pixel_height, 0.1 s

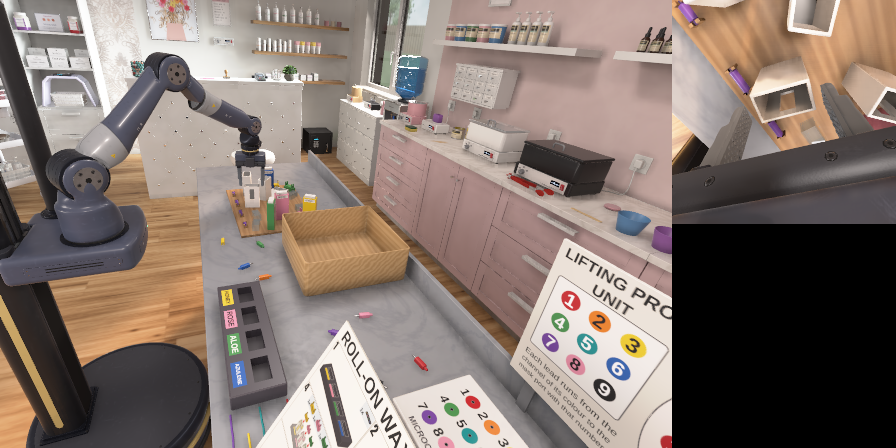R -298 532 1302, -1 100 0, 99 1 16, 72. Base. Camera 645, 3 47 88, 100 -7 0

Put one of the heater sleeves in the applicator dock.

R251187091501500500500 B500500500
